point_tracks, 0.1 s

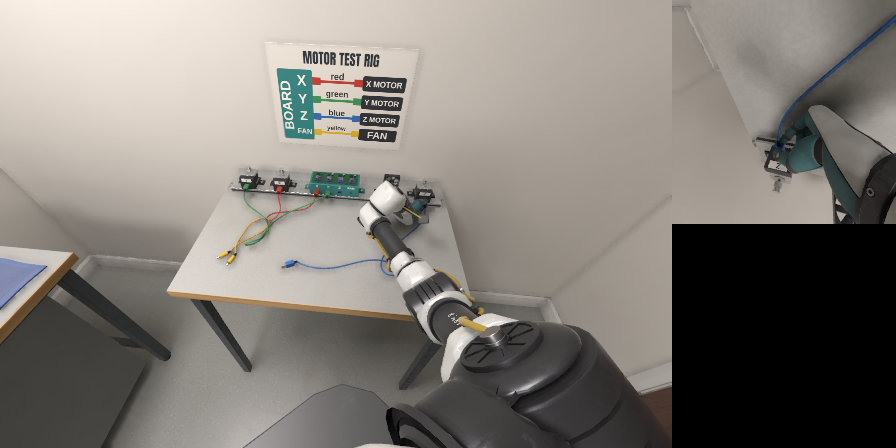R 282 -62 885, 73 -41 54, -8 74 66, 0, tips 17 37 124, 16 58 125, 6 45 63, -10 43 56, -22 42 51. Base. Head -34 45. Camera 631, 2 -69 -72
0: (399.5, 218.5, 0.820)
1: (422.8, 201.3, 0.878)
2: (421.1, 206.2, 0.892)
3: (0.017, 0.037, 0.124)
4: (0.016, 0.058, 0.125)
5: (0.006, 0.045, 0.063)
6: (-0.010, 0.043, 0.056)
7: (-0.022, 0.042, 0.051)
base: (0.000, 0.000, 0.000)
head: (-0.598, 0.777)

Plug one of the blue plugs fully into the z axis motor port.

0: (399.8, 219.8, 0.817)
1: (423.2, 202.4, 0.875)
2: (421.4, 207.2, 0.889)
3: (0.016, 0.048, 0.120)
4: (0.018, 0.045, 0.120)
6: (-0.011, 0.042, 0.056)
7: (-0.021, 0.042, 0.051)
